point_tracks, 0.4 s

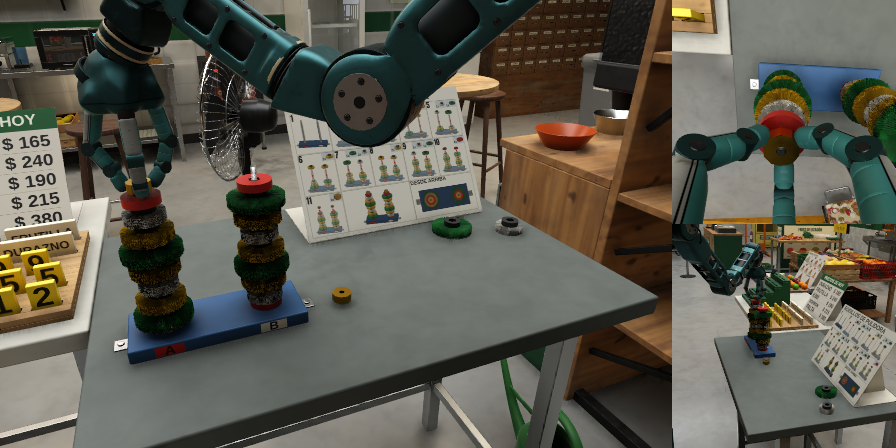R -253 -56 613, 2 91 42, 99 3 -10, 25, tips 0 -23 152, 17 10 152, -18 11 152. Base. Camera 452, -2 -91 -42
0: (119.2, 83.9, 0.563)
1: (121.8, 179.5, 0.616)
2: (155.3, 180.2, 0.611)
3: (0.000, -0.023, 0.152)
4: (0.017, 0.010, 0.152)
5: (-0.018, 0.011, 0.152)
base: (0.000, 0.000, 0.000)

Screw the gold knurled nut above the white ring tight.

0: (116.7, 83.6, 0.562)
1: (115.4, 182.3, 0.605)
2: (157.6, 176.8, 0.621)
3: (0.000, -0.026, 0.152)
4: (0.020, 0.011, 0.151)
5: (-0.021, 0.012, 0.152)
